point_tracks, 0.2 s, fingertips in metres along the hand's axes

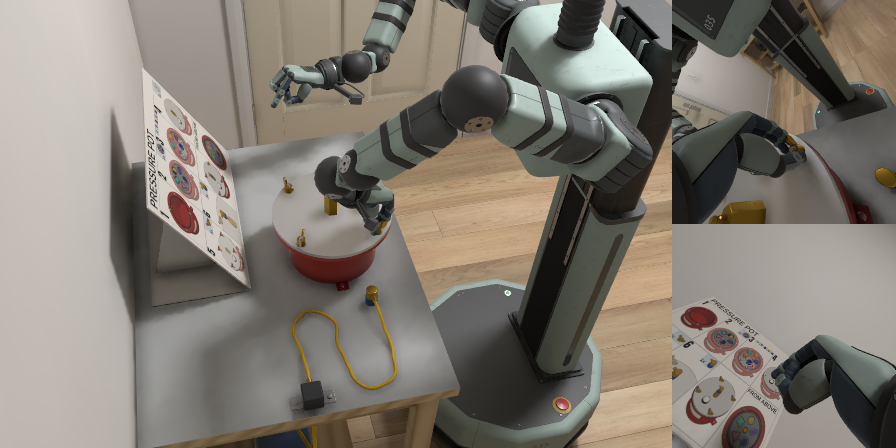R -127 -253 1483, -69 72 10, -57 -44 -70, 0, tips 18 37 68, 14 40 105, 5 36 63, -9 34 56. L 77 1 1335, 0 69 72, -71 51 -49, 14, tips 20 -26 104, 17 -55 106, 5 -50 104, -8 -36 48. Base. Camera 1101, 0 -69 -73
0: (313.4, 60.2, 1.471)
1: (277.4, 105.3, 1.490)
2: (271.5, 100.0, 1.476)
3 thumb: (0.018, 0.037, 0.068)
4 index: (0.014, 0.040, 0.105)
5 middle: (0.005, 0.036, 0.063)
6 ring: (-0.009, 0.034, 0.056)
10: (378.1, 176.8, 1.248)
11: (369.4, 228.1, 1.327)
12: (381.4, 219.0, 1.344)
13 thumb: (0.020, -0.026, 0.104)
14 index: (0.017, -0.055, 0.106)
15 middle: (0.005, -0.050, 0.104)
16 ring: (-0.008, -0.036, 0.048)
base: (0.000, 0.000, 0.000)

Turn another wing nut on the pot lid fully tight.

0: (313.7, 60.3, 1.470)
1: (277.6, 105.4, 1.489)
2: (271.7, 100.1, 1.475)
4 index: (0.014, 0.040, 0.104)
10: (379.6, 178.3, 1.247)
11: (373.7, 227.5, 1.329)
12: (381.3, 222.3, 1.338)
13 thumb: (0.014, -0.038, 0.101)
14 index: (0.019, -0.046, 0.104)
15 middle: (0.005, -0.048, 0.104)
16 ring: (-0.008, -0.036, 0.049)
